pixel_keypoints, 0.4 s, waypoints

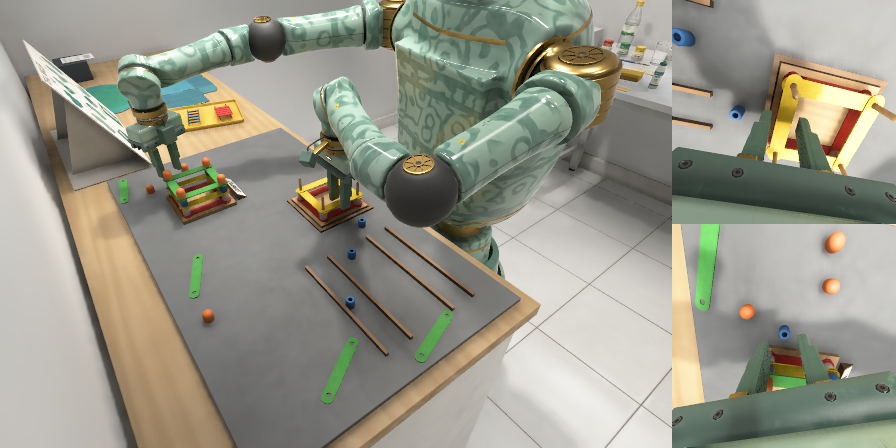R -390 -130 939, 2 78 63, 54 -54 65, 33. L 8 -54 852, 2 78 63, -58 -50 64, 30. Base. Camera 550, -2 -78 -63

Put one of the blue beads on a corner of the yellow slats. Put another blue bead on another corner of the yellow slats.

R318344500 L503366462497438466511454464 B500500500
